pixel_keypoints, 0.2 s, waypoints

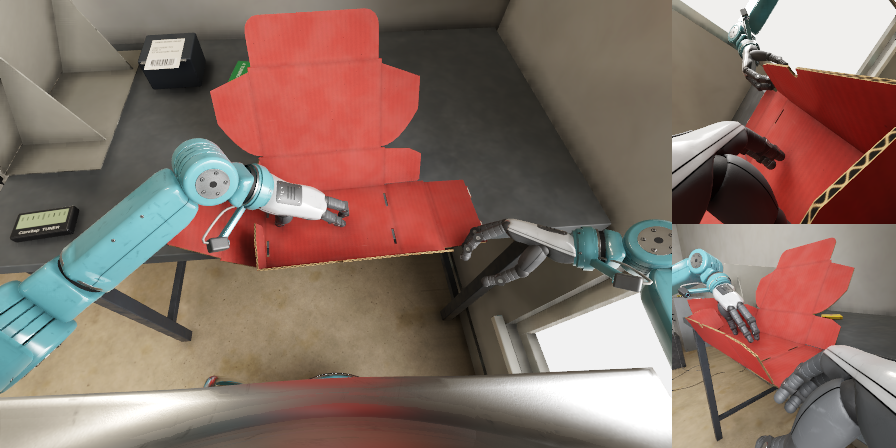R 244 73 545, -66 61 45, -54 -79 28, 37, tips 15 21 124, 21 73 125, 4 73 125. L -46 -5 581, 8 27 96, -100 6 7, 96, tips 13 11 123, 21 -103 125, 4 -104 126. Base. Camera 1367, 0 -50 -86

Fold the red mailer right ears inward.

R720506452660595447636546451t500501500i500500500m500501500 L468459510447497499501491518t507491502i500500500m500500500 B500500500
